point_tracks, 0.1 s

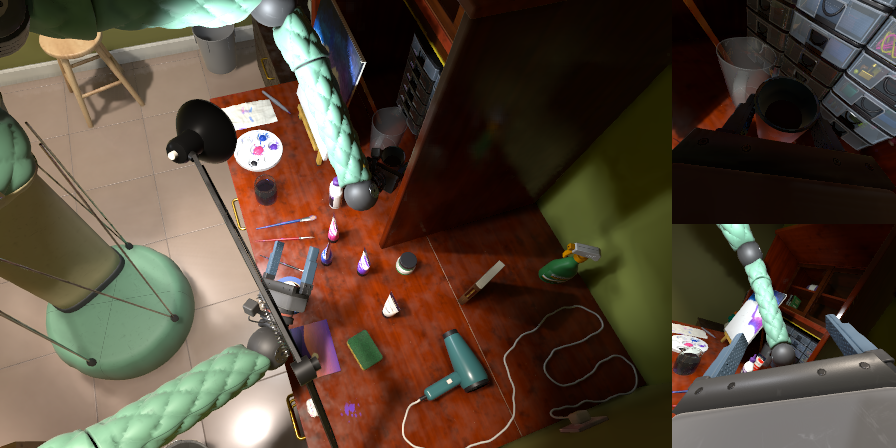R -86 55 910, 25 -96 14, 68 7 -73, 110. L 165 -184 1251, 48 -52 71, 85 48 -22, 69. Camera 1877, 6 -44 -89
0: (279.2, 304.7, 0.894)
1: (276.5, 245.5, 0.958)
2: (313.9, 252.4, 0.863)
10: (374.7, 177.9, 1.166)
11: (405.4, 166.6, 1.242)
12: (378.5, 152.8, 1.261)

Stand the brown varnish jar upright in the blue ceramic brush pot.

0: (278.7, 307.6, 0.883)
1: (276.0, 247.6, 0.948)
2: (313.7, 254.7, 0.853)
10: (381.5, 176.4, 1.191)
11: (404.0, 163.9, 1.279)
12: (380.6, 154.6, 1.291)
